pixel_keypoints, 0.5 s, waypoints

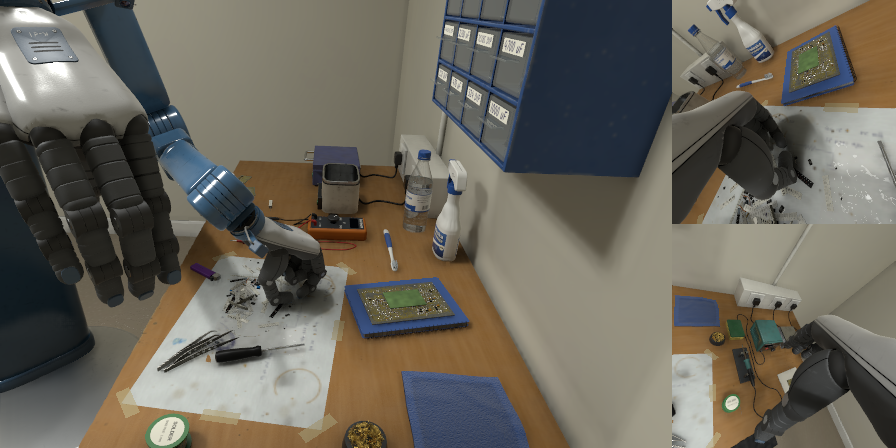R -207 9 409, -4 89 46, 71 35 -61, 136, tips 21 -15 175, 30 148 177, 6 149 178, -18 150 173, -40 147 146. L -85 152 867, -4 89 46, -79 25 -56, 0, tips 25 -52 155, 26 -82 156, 9 -62 106, -14 -57 94, -30 -55 85. Camera 538, 4 -89 -46

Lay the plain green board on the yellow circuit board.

R255322500253473500320562500 L457535502t500500500i500500500m499500500r499500500l500500500
